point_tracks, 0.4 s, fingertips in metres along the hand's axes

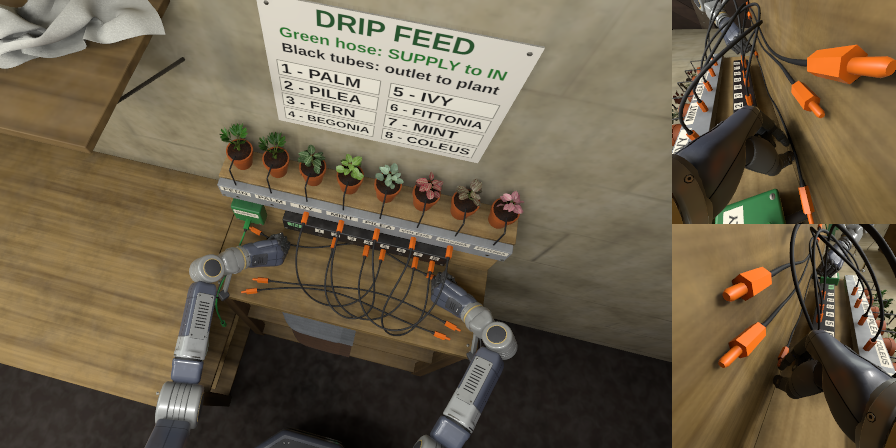R 290 149 1225, 19 -48 86, -97 -23 8, 2, tips 15 35 125, 16 59 126, 6 43 74, -10 40 66, -21 39 60. L -157 46 1265, 19 -48 86, -97 -22 9, 1, tips 14 -35 124, 16 -58 125, 6 -43 74, -10 -40 66, -21 -39 59. Base. Camera 1985, 1 -38 -93
0: (445.6, 307.9, 1.122)
1: (448.8, 280.1, 1.224)
2: (440.7, 278.1, 1.226)
3 thumb: (0.015, 0.035, 0.125)
4 index: (0.016, 0.059, 0.126)
5 middle: (0.006, 0.043, 0.074)
6 ring: (-0.010, 0.040, 0.066)
7 little: (-0.021, 0.039, 0.060)
10: (263.5, 264.3, 1.162)
11: (273.9, 238.9, 1.266)
12: (281.3, 240.6, 1.264)
13 thumb: (0.014, -0.035, 0.124)
14 index: (0.016, -0.058, 0.125)
15 middle: (0.006, -0.043, 0.074)
16 ring: (-0.010, -0.040, 0.066)
17 little: (-0.021, -0.039, 0.059)
base: (0.000, 0.000, 0.000)

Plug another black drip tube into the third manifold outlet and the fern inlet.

0: (445.6, 331.4, 1.102)
1: (448.9, 301.2, 1.204)
2: (440.4, 299.1, 1.206)
4 index: (0.015, 0.061, 0.126)
7 little: (-0.021, 0.039, 0.059)
10: (267.5, 283.0, 1.146)
11: (277.6, 255.9, 1.250)
12: (285.3, 257.7, 1.248)
13 thumb: (0.015, -0.035, 0.125)
14 index: (0.015, -0.059, 0.126)
